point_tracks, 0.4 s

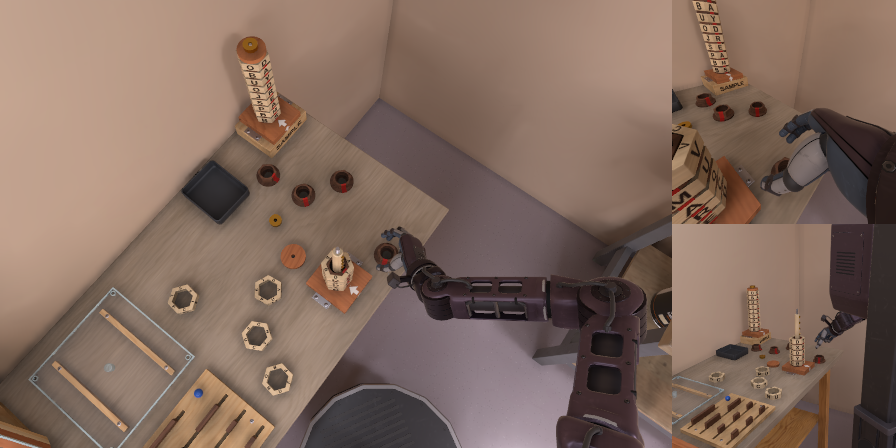R 103 59 1022, -56 12 82, 25 -92 31, 56, tips 13 5 104, 20 74 105, 5 73 105, -9 34 56, -18 33 50. Base. Camera 1083, 0 -32 -95
0: (423.4, 245.8, 0.923)
1: (379.5, 267.5, 1.010)
2: (387.4, 234.0, 1.034)
3: (0.013, 0.005, 0.104)
4: (0.020, 0.074, 0.105)
5: (0.005, 0.073, 0.105)
6: (-0.009, 0.034, 0.056)
7: (-0.018, 0.033, 0.050)
base: (0.000, 0.000, 0.000)

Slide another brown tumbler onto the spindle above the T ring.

0: (426.9, 245.9, 0.966)
1: (384.4, 264.9, 1.054)
2: (392.7, 234.4, 1.077)
3: (0.013, 0.006, 0.104)
4: (0.020, 0.072, 0.105)
5: (0.005, 0.072, 0.105)
6: (-0.008, 0.034, 0.056)
7: (-0.018, 0.033, 0.049)
